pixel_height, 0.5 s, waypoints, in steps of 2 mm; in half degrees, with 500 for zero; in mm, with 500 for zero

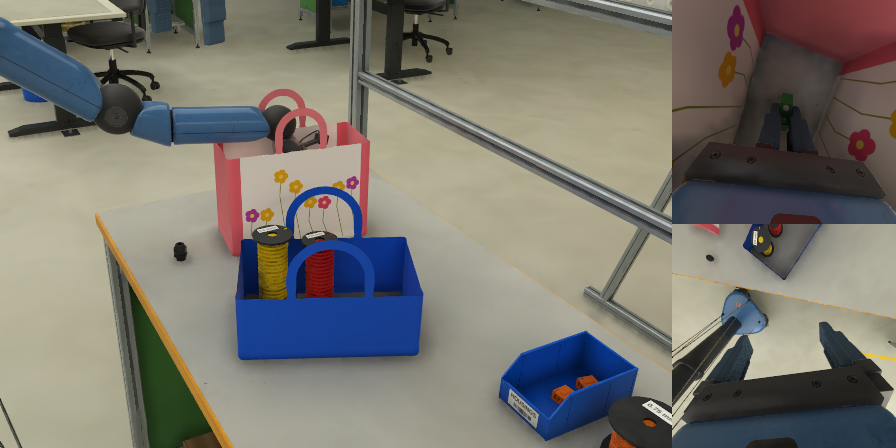R -192 219 987, 1 100 0, 77 -1 -64, 94. L -45 727 1502, 30 94 17, 49 0 -87, 15. Camera 1700, 1 46 89, 100 -2 0

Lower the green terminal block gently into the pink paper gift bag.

R186027740 L312212479500500500486
